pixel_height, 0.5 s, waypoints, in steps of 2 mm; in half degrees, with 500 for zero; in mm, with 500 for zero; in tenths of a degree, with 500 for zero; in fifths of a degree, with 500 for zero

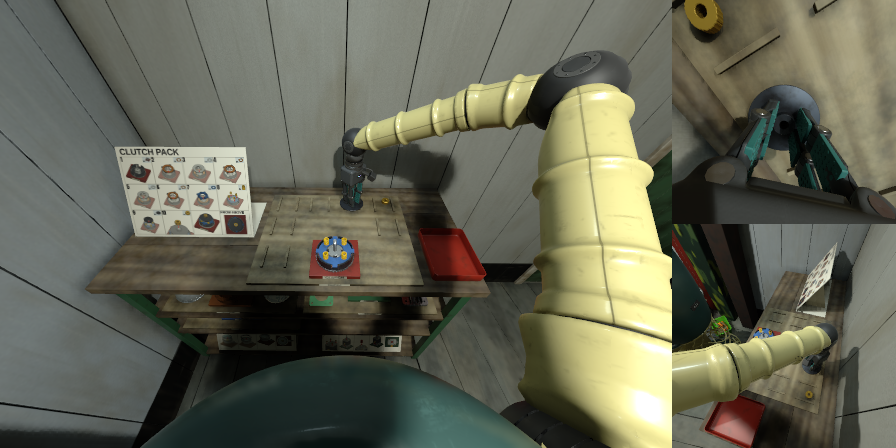R 62 551 693, 0 100 0, -71 0 -70, 25. Base. Head -5 45. Camera 1394, 0 71 71, 100 0 0

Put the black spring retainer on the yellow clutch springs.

R349199433500500500494 B500500500
